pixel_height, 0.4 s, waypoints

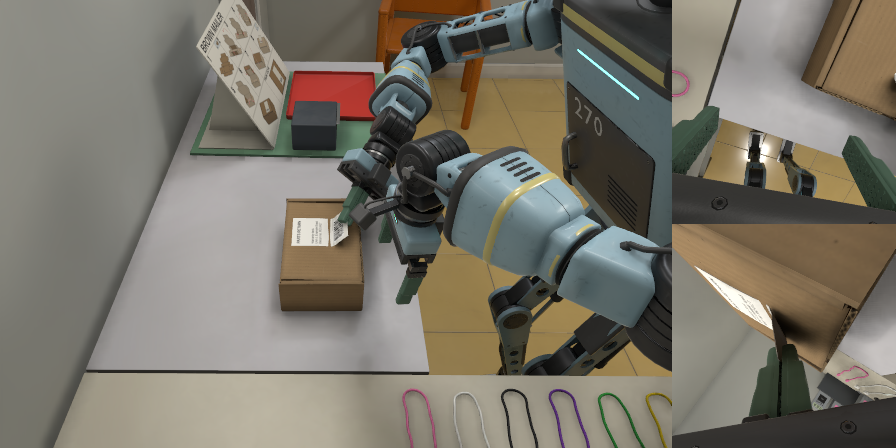R 25 634 711, -45 45 -77, 71 71 1, 0. L 95 574 536, -14 99 8, -16 -10 98, 108. Base. Camera 733, 1 67 74, 100 -1 0

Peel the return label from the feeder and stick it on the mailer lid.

R345217100500500500514 L394264159 B500500500
